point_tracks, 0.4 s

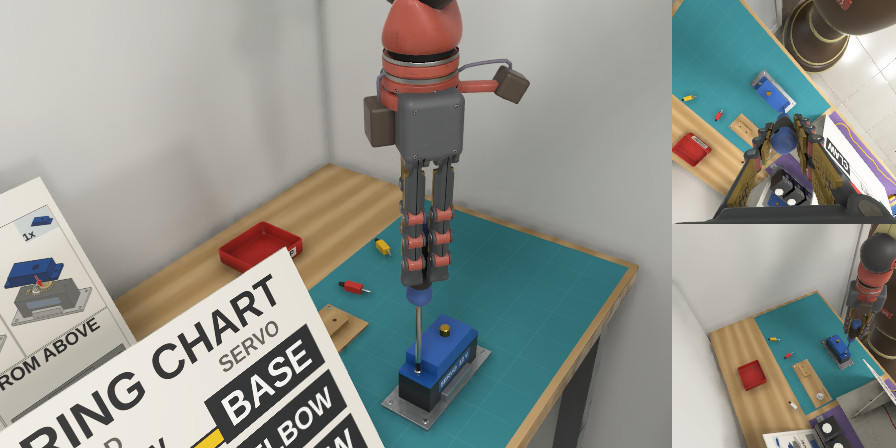R 81 27 670, 6 84 54, 18 53 -83, 32. Camera 613, -5 -83 -55
0: (418.5, 140.6, 0.604)
1: (410.2, 236.1, 0.691)
2: (424.9, 265.6, 0.648)

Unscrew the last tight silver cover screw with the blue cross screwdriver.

0: (421.6, 143.0, 0.603)
1: (399.6, 247.8, 0.677)
2: (440.6, 256.7, 0.661)
